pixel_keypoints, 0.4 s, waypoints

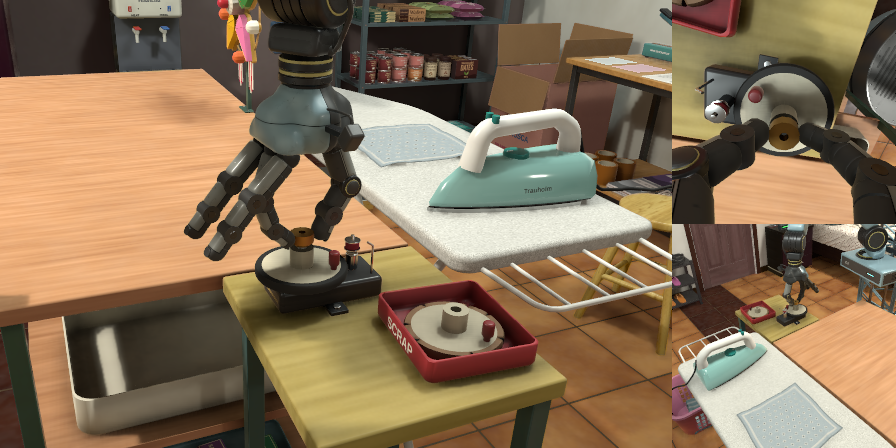R -40 4 801, -4 91 41, -85 19 -49, 24, tips 0 -25 176, 30 124 158, 0 22 178, -30 124 157. Camera 432, 4 -91 -41

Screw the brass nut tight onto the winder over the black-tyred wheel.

R468361500477504485456502515t500523490i500488509m500465483r500487510
